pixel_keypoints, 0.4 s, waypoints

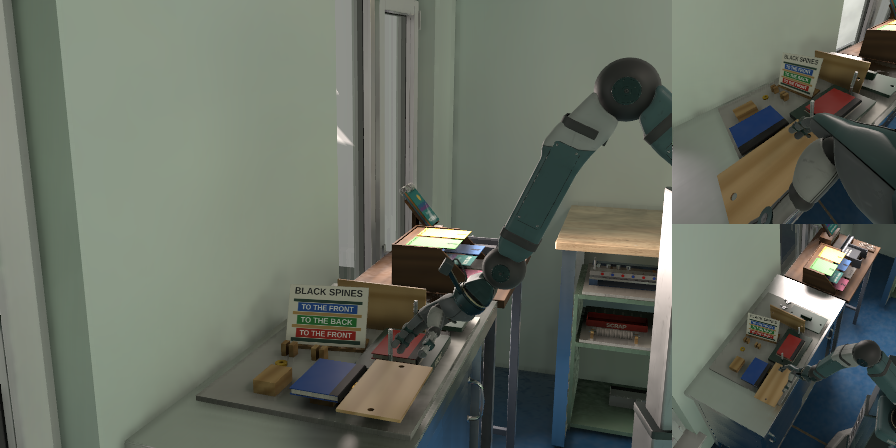R 133 235 1318, -61 77 -20, -23 7 97, 96, tips 16 -25 115, 21 119 116, 4 119 117. Base. Camera 667, -2 -97 -22

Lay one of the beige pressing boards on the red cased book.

R592602501581700508550679502t500500500i500500500m500500499 B500500500
